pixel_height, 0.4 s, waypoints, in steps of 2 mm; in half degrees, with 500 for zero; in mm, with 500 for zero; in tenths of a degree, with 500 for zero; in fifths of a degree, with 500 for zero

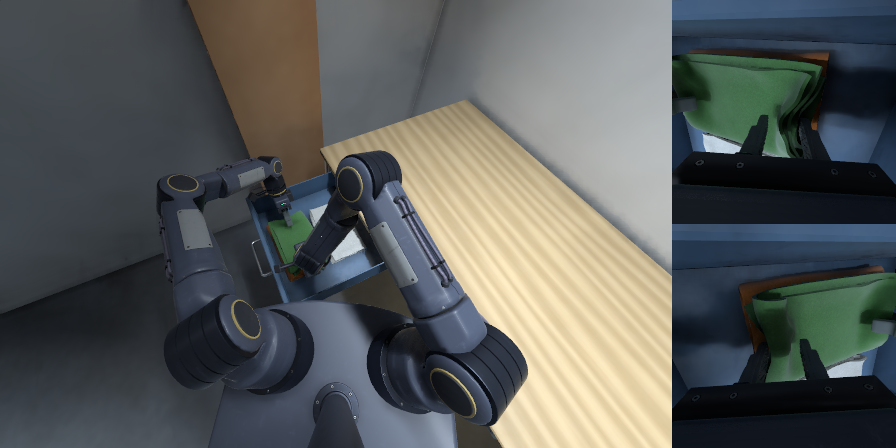R -106 839 333, -16 92 35, -39 -39 84, 39. L -184 838 497, 16 92 -35, -39 38 84, 39. Base. Head 6 60. Camera 1555, 0 87 49, 100 0 0

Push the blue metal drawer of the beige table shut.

R305251416485499493500 L281197417515500508500 B500500500 E501500
